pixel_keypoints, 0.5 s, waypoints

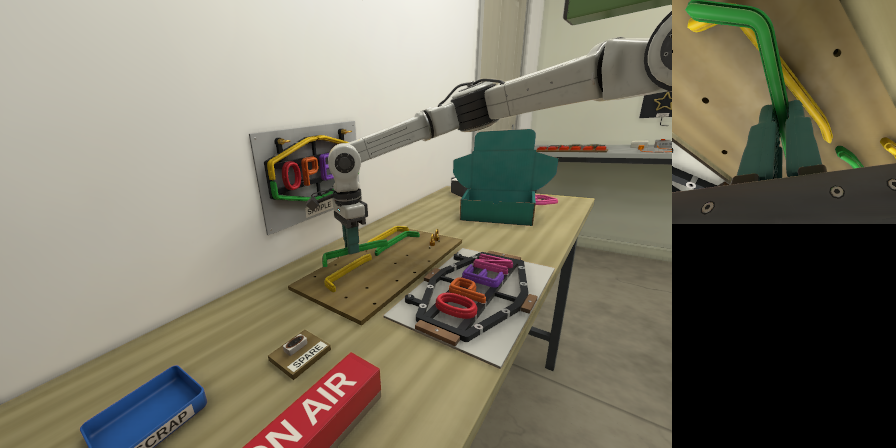R 41 61 805, 10 94 33, -34 -28 90, 11. Base. Camera 396, -9 -94 -33

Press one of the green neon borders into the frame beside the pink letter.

R571465449571537457574532444
